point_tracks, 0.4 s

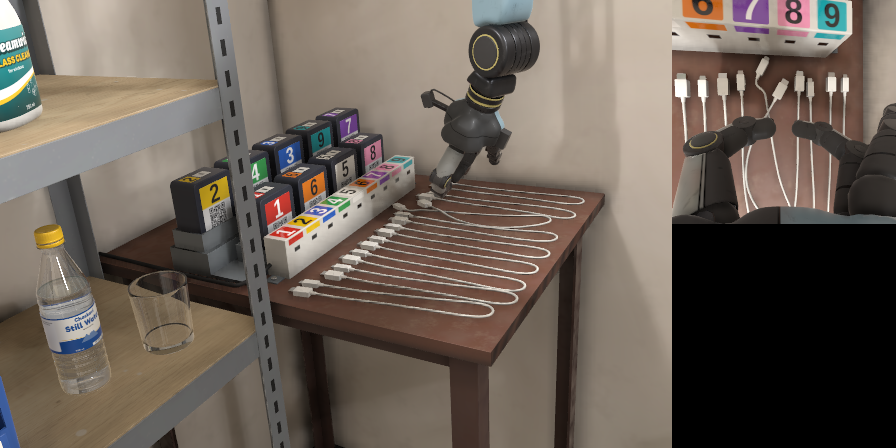R 206 -73 1291, -20 72 66, 57 -47 68, 19, tips 0 -22 158, 30 125 157, 0 20 160, -30 125 157. Base. Camera 484, -9 -92 -37
0: (469.9, 129.6, 1.211)
1: (443.3, 187.5, 1.277)
2: (453.2, 178.4, 1.304)
3: (0.000, -0.022, 0.158)
4: (0.030, 0.125, 0.157)
5: (0.000, 0.020, 0.160)
6: (-0.030, 0.125, 0.157)
base: (0.000, 0.000, 0.000)

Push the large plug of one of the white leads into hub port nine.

0: (454.6, 139.5, 1.210)
1: (432.8, 194.7, 1.287)
2: (447.4, 186.1, 1.306)
